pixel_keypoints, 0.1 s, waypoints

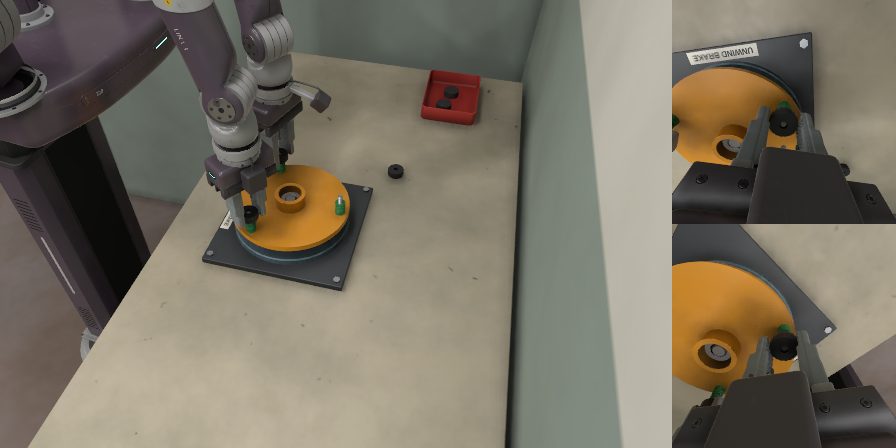R -144 -20 896, 0 68 73, -77 47 -44, 30. L -104 -130 998, 0 69 73, 54 -61 58, 33. Base. Camera 737, 0 -69 -73

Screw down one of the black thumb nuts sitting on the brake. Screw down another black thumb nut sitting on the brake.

R404395499428468502397493496 L437308499452380501433405498 B500500500
